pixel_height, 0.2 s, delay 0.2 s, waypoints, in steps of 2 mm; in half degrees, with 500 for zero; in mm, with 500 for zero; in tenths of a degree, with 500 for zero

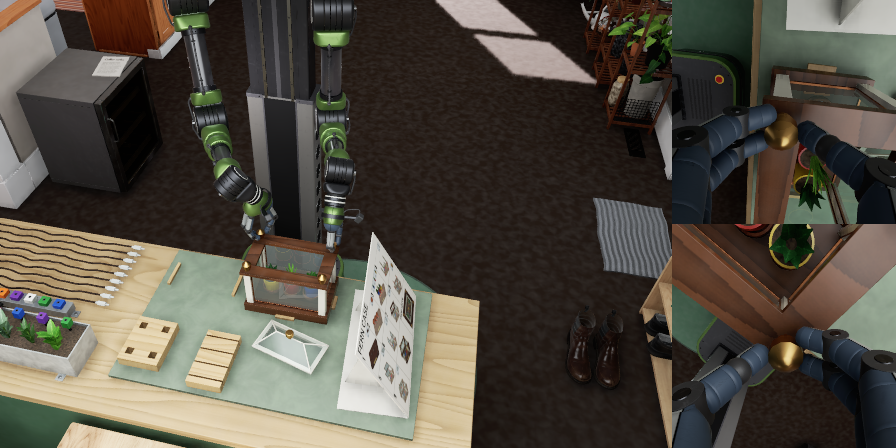R -214 1271 1295, 0 100 0, -83 0 -56, 20, tips 0 -20 146, 12 17 146, -12 18 147. L 6 1271 1244, -1 100 0, -19 0 -98, 16, tips 0 17 144, 12 -14 145, -12 -18 146. Base. Camera 2301, 1 69 72, 100 -1 0

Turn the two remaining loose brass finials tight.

R260231515500564500482t500515493i500488496m500488496 L332243515500564500485t500487495i500509497m500513496 B501500500
